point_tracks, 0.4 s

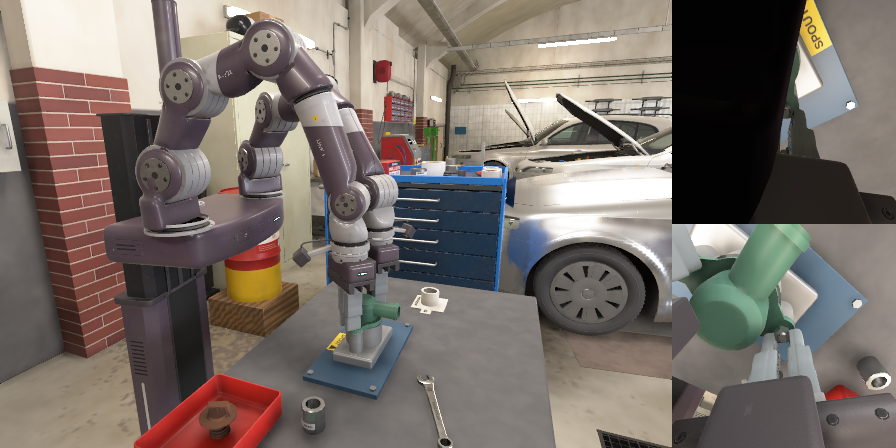R 26 179 719, 1 97 23, 41 20 -89, 12. L 84 155 809, 2 97 23, -42 -20 89, 12. Base. Camera 433, -2 -97 -23
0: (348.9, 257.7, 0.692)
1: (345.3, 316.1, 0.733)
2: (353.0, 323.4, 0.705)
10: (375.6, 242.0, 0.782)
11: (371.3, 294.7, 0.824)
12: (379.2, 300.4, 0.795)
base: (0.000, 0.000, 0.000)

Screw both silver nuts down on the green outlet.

0: (348.2, 257.4, 0.694)
1: (347.0, 313.8, 0.742)
2: (350.0, 324.4, 0.701)
10: (376.0, 242.4, 0.779)
11: (373.2, 293.5, 0.829)
12: (377.9, 302.9, 0.784)
